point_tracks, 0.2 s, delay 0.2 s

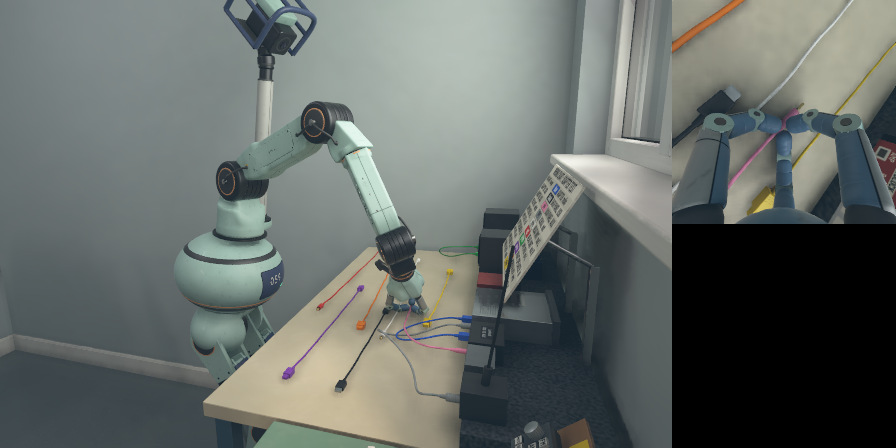R 200 223 1217, 25 69 68, 95 -31 -4, 8, tips 0 -12 133, 10 6 133, -11 6 133. Base. Camera 487, -3 -98 -21
0: (403.2, 279.4, 1.135)
1: (405.1, 308.3, 1.217)
2: (415.1, 305.2, 1.216)
3: (0.000, -0.012, 0.133)
4: (0.010, 0.006, 0.133)
5: (-0.011, 0.006, 0.133)
base: (0.000, 0.000, 0.000)

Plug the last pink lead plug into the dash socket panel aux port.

0: (403.6, 281.0, 1.136)
1: (407.0, 309.3, 1.218)
2: (414.2, 307.0, 1.217)
3: (0.000, -0.008, 0.131)
4: (0.004, 0.002, 0.130)
5: (-0.005, 0.003, 0.130)
